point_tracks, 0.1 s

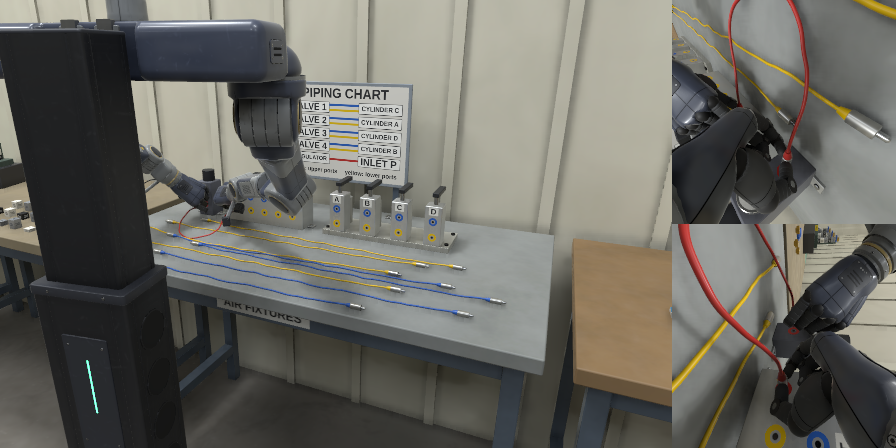R -327 -46 1578, 19 36 92, -92 -26 29, 2, tips 19 35 106, 18 58 108, 6 45 63, -10 43 56, -22 42 51. L -446 -58 1613, 13 32 94, -82 -50 28, 2, tips 17 -33 107, 19 -56 108, 7 -45 64, -10 -43 57, -22 -42 52. Base. Camera 1366, 0 -94 -33
0: (218.5, 193.5, 1.469)
1: (236.6, 209.6, 1.575)
2: (230.7, 207.9, 1.582)
3: (0.019, 0.035, 0.106)
4: (0.018, 0.058, 0.108)
5: (0.006, 0.045, 0.063)
6: (-0.010, 0.043, 0.056)
7: (-0.022, 0.042, 0.051)
10: (184.6, 191.7, 1.500)
11: (197.2, 203.8, 1.616)
12: (202.2, 207.1, 1.610)
13: (0.017, -0.033, 0.107)
14: (0.019, -0.056, 0.108)
15: (0.007, -0.045, 0.064)
16: (-0.010, -0.043, 0.057)
17: (-0.022, -0.042, 0.052)
base: (0.000, 0.000, 0.000)

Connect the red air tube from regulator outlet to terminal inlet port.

0: (219.6, 193.7, 1.471)
1: (238.0, 209.9, 1.577)
2: (231.7, 208.1, 1.584)
3: (0.019, 0.033, 0.106)
4: (0.019, 0.059, 0.108)
7: (-0.021, 0.042, 0.051)
10: (184.7, 191.7, 1.500)
11: (197.5, 204.0, 1.616)
12: (202.0, 206.9, 1.610)
13: (0.018, -0.037, 0.105)
14: (0.020, -0.050, 0.105)
base: (0.000, 0.000, -0.001)
